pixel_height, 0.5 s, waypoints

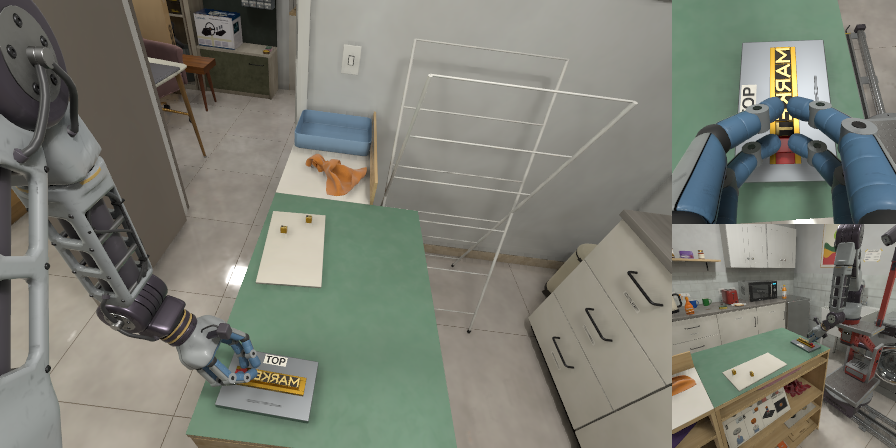R -116 658 272, 66 75 -8, -13 1 -99, 1, tips 18 -7 147, 18 10 147, -18 11 147, -18 -11 147. Base. Camera 730, 7 68 73, 100 -10 0

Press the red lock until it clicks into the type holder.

R245368066500500500499t500512495i500484494m500483494r500517494
